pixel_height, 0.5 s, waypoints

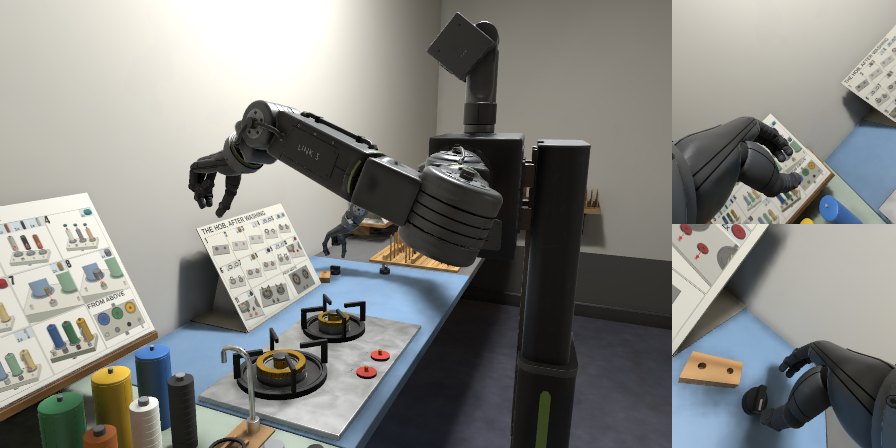R -4 480 1719, 0 100 0, -86 0 51, 51, tips 13 7 105, 19 71 105, 5 71 105, -8 34 56, -18 33 50. L -205 149 829, -29 94 20, 76 35 -55, 22, tips 13 -22 104, 20 -56 105, 5 -56 105, -8 -34 55, -18 -33 50. Base. Camera 555, 0 21 98, 100 0 0

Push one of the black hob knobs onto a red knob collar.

R334269015500501500500t500500500i500500500m500500500r500500500l500500499 L212205406500500500499t500500500m500500499r500500500l500500500 B500500500
